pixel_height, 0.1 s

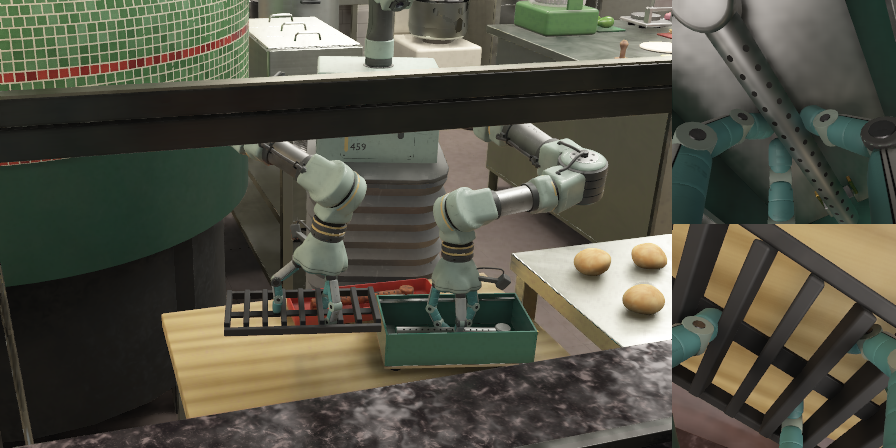R -34 738 1341, -20 98 -2, 98 20 8, 78, tips 0 -54 146, 32 29 145, -33 29 145. L 243 824 1430, 3 99 -10, 8 -10 -99, 18, tips 0 22 146, 11 -10 144, -11 -10 143. Base. Camera 862, 1 39 92, 100 -2 0

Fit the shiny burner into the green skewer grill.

R308308128500500500485t500537492i467470483m534471483 L453331036499500500485t500489495i494506496m506507495 B500500500
